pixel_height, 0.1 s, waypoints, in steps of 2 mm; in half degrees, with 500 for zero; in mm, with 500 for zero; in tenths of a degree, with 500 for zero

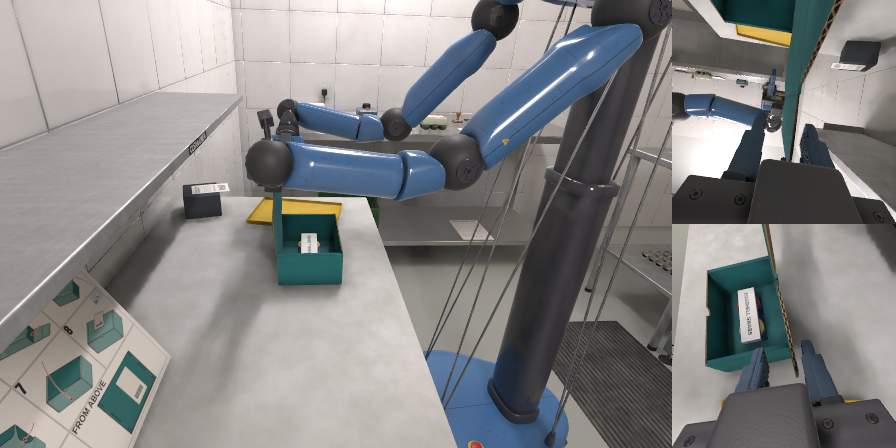R -133 361 1053, 0 66 -75, -100 -2 -1, 38. L -117 266 812, -8 36 93, -100 -4 -7, 40. Base. Camera 1387, 1 43 90, 100 -3 0

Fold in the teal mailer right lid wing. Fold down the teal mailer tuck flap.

R283176513500500500465 L276170561500500500460 B500500500
